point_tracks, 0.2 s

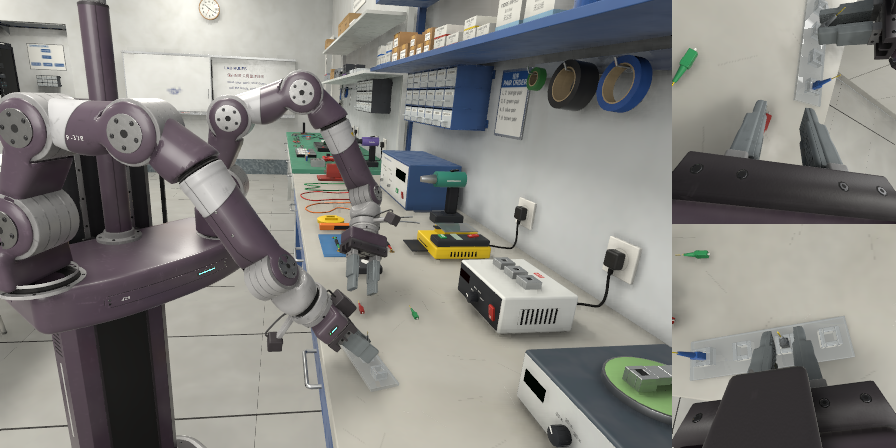R 49 213 720, 65 62 45, 34 28 -89, 22. L 56 132 885, -6 89 -45, -87 -27 -41, 39. Camera 440, 4 -96 -29
0: (317.2, 310.1, 0.666)
1: (358.7, 340.3, 0.739)
2: (368.6, 353.8, 0.701)
10: (363.2, 234.4, 0.939)
11: (349.5, 282.7, 0.873)
12: (373.0, 288.5, 0.897)

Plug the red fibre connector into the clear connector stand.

0: (317.4, 311.4, 0.667)
1: (359.1, 342.7, 0.737)
2: (367.6, 354.3, 0.705)
10: (360.0, 235.6, 0.950)
11: (348.4, 283.7, 0.883)
12: (373.6, 287.4, 0.901)
